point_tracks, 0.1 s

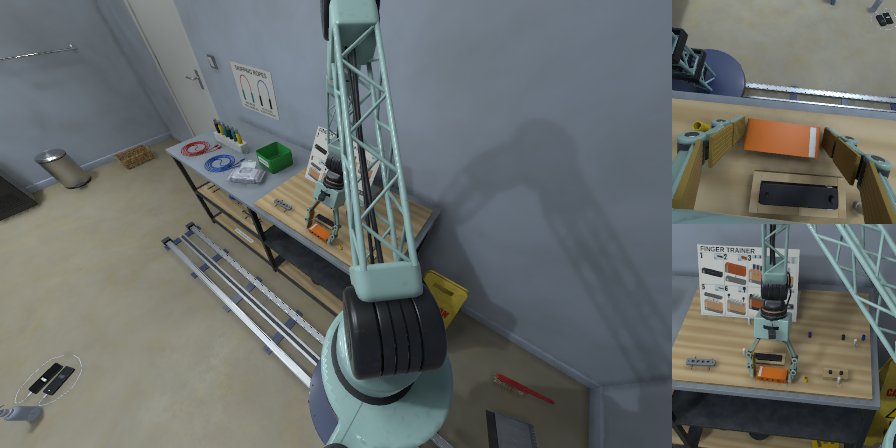R -78 38 1054, -27 84 48, -77 -49 42, 128. Base. Camera 860, 0 -66 -75
0: (324.9, 209.1, 0.997)
1: (330.4, 239.3, 1.023)
2: (307.2, 223.5, 1.085)
base: (0.000, 0.000, 0.000)

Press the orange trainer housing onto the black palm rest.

0: (319.5, 211.6, 0.974)
1: (330.0, 239.5, 1.022)
2: (306.7, 224.0, 1.083)
